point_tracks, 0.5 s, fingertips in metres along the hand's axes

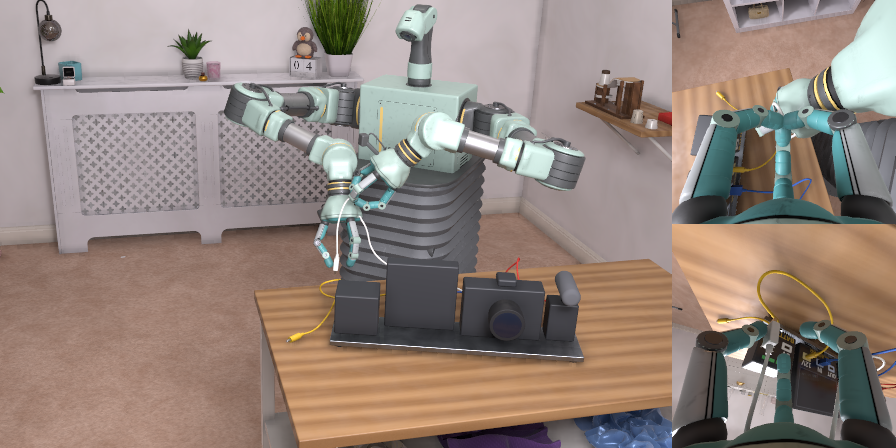R 17 84 1843, 4 100 -9, 100 -4 1, 44, tips 0 -30 147, 25 15 146, -26 15 147. L 38 -52 1803, -72 62 31, -31 -69 65, 0, tips 0 7 133, 7 -4 132, -7 -5 133. Base. Camera 854, 2 -93 -36
0: (340.1, 207.6, 1.854)
1: (328.5, 260.4, 1.843)
2: (356.3, 259.3, 1.844)
3 thumb: (0.000, -0.030, 0.147)
4 index: (0.025, 0.015, 0.146)
5 middle: (-0.026, 0.015, 0.147)
10: (392.0, 165.1, 1.766)
11: (350.8, 196.7, 1.810)
12: (353.7, 202.7, 1.797)
13 thumb: (0.000, 0.007, 0.133)
14 index: (0.007, -0.004, 0.132)
15 middle: (-0.007, -0.005, 0.133)
base: (0.000, 0.000, 0.000)

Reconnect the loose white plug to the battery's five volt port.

0: (339.9, 207.7, 1.852)
1: (327.9, 260.6, 1.843)
2: (355.8, 259.5, 1.843)
4 index: (0.026, 0.015, 0.146)
10: (391.9, 165.2, 1.766)
11: (349.8, 195.0, 1.814)
12: (354.5, 204.5, 1.794)
13 thumb: (0.000, -0.010, 0.119)
14 index: (-0.014, 0.008, 0.112)
15 middle: (0.014, 0.008, 0.111)
